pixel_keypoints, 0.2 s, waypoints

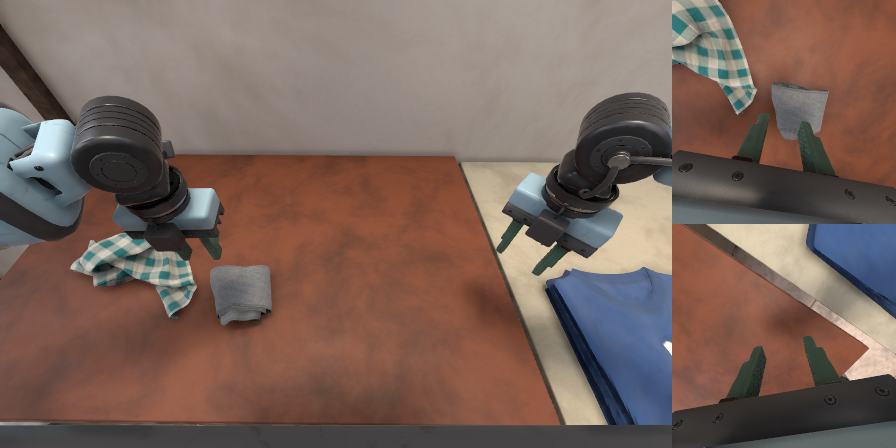R 287 48 459, 0 65 76, 70 54 -46, 46. L -210 42 460, -1 57 82, 100 -2 2, 36. Base. Head 0 50. Camera 1342, 0 -64 -77

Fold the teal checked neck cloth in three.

R730463500 L328467500 B499506500
